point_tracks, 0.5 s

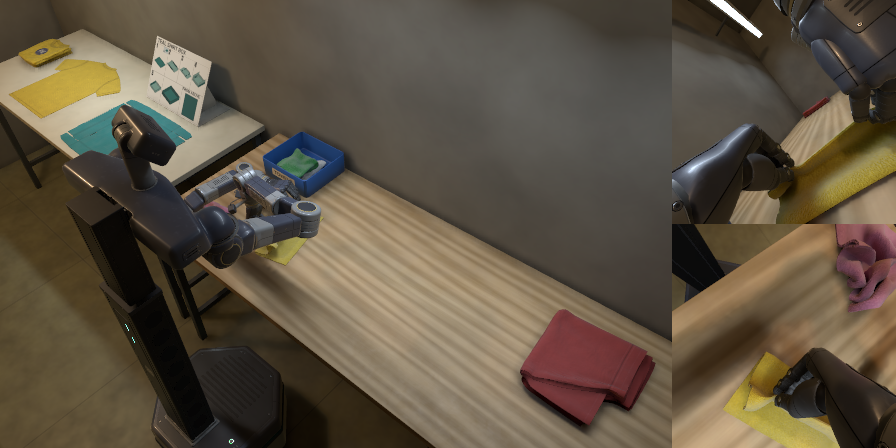R -239 45 2062, 65 73 23, -58 28 76, 0, tips 12 39 125, 21 50 125, 3 51 126, -12 47 122, -27 49 110. L -156 -61 2164, 64 73 23, -58 27 76, 0, tips 14 -40 126, 22 -55 127, 3 -51 126, -13 -47 122, -28 -49 109. Base. Camera 2305, -6 -72 -69
0: (244.3, 210.8, 2.035)
1: (268.8, 234.9, 2.054)
2: (266.0, 236.4, 2.070)
3: (0.012, 0.039, 0.125)
4: (0.021, 0.050, 0.125)
5: (0.003, 0.051, 0.126)
6: (-0.012, 0.047, 0.122)
7: (-0.027, 0.049, 0.110)
10: (271.4, 182.4, 2.137)
11: (291.5, 207.4, 2.172)
12: (294.4, 205.8, 2.157)
13: (0.014, -0.040, 0.126)
14: (0.022, -0.055, 0.127)
15: (0.003, -0.051, 0.126)
16: (-0.013, -0.047, 0.122)
17: (-0.028, -0.049, 0.109)
base: (0.000, 0.000, 0.000)

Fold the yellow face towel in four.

0: (243.5, 209.7, 2.031)
1: (268.1, 233.8, 2.050)
2: (265.3, 235.3, 2.066)
3: (0.019, 0.074, 0.109)
4: (0.019, 0.031, 0.117)
5: (0.005, 0.041, 0.121)
10: (271.0, 181.0, 2.133)
11: (291.2, 206.1, 2.168)
12: (294.0, 204.5, 2.152)
13: (0.019, -0.076, 0.108)
14: (0.019, -0.031, 0.117)
15: (0.005, -0.041, 0.120)
16: (-0.013, -0.048, 0.122)
